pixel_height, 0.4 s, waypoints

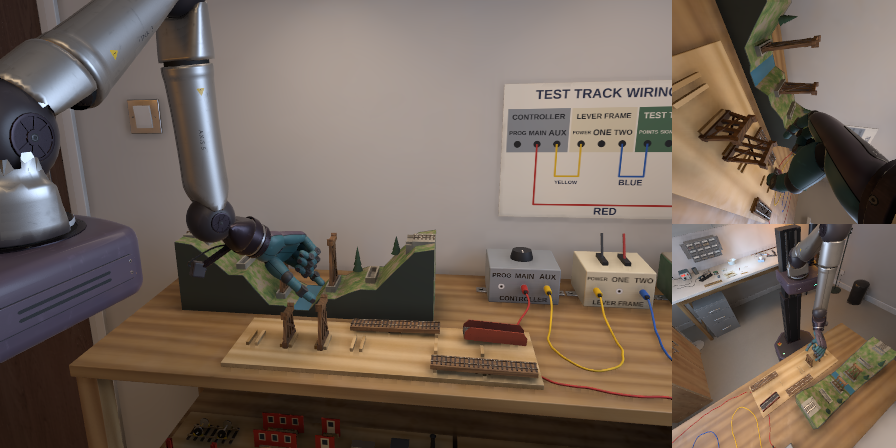R -53 388 951, 69 71 -13, 18 0 98, 41, tips 15 8 125, 15 85 126, 6 43 74, -10 40 66, -21 39 60. Base. Camera 506, -1 27 96, 100 3 0

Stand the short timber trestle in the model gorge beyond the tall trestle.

R318300093500500500499t500499500i500500500m500500499r500500500l500500500 B500500500
